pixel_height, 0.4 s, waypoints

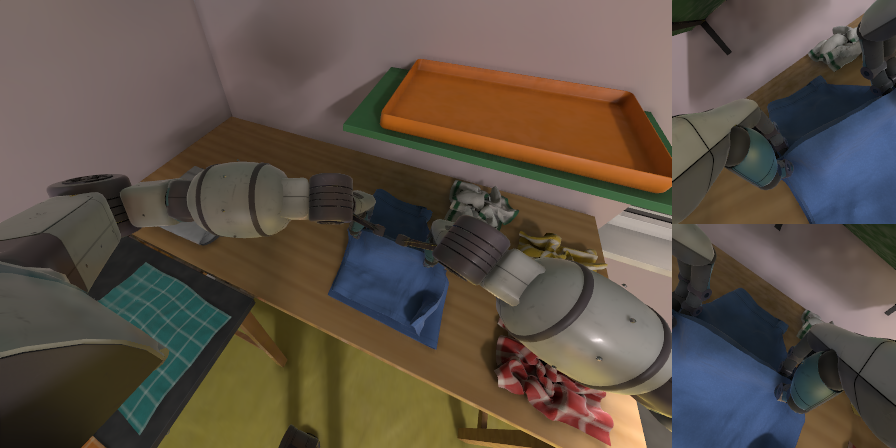R 235 552 323, 0 100 -1, 43 1 90, 0, tips 23 50 152, 31 71 154, 6 70 154. L 59 553 413, 0 100 0, -43 0 -90, 2, tips 23 -50 151, 29 -73 154, 6 -73 154. Base. Head 26 52. Camera 631, 0 78 62, 100 0 0

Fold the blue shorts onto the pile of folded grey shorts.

R431253105500500500500t502525489i498481492m501492496 L357225103499499500498t502476490i500519493m500509496 B500500500
